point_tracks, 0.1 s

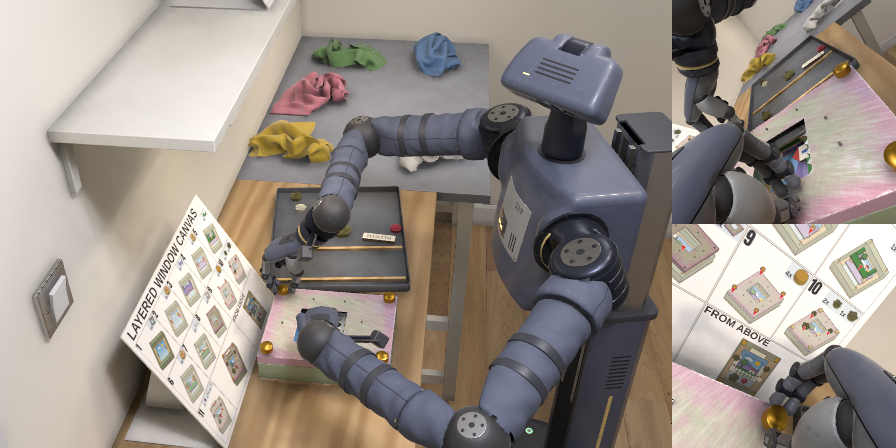R -110 129 1666, 1 81 59, -95 -17 26, 18, tips 15 29 124, 24 63 125, 6 62 125, -10 43 56, -22 41 51. L -15 234 1521, 0 62 78, 3 78 -62, 3, tips 15 -39 124, 23 -57 126, 6 -56 126, -10 -40 67, -22 -39 60. Base. Camera 1165, -2 -81 -59
0: (279.2, 239.0, 1.595)
1: (290.9, 286.7, 1.661)
2: (273.7, 283.2, 1.670)
3: (0.015, 0.029, 0.124)
4: (0.024, 0.063, 0.125)
5: (0.006, 0.062, 0.125)
6: (-0.010, 0.043, 0.056)
7: (-0.022, 0.041, 0.051)
10: (326.3, 311.7, 1.427)
11: (327.0, 350.8, 1.514)
12: (326.8, 340.4, 1.528)
13: (0.015, -0.039, 0.124)
14: (0.023, -0.057, 0.126)
15: (0.006, -0.056, 0.126)
16: (-0.010, -0.040, 0.067)
17: (-0.022, -0.039, 0.060)
base: (0.000, 0.000, 0.000)

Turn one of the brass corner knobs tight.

0: (278.1, 239.1, 1.595)
1: (290.4, 286.6, 1.661)
2: (272.2, 283.4, 1.670)
3: (0.015, 0.028, 0.124)
4: (0.023, 0.065, 0.125)
5: (0.006, 0.064, 0.125)
7: (-0.021, 0.041, 0.051)
10: (326.3, 318.4, 1.435)
11: (327.8, 362.5, 1.514)
12: (327.3, 341.7, 1.543)
13: (0.014, -0.016, 0.127)
14: (0.023, -0.056, 0.125)
17: (-0.021, -0.040, 0.060)
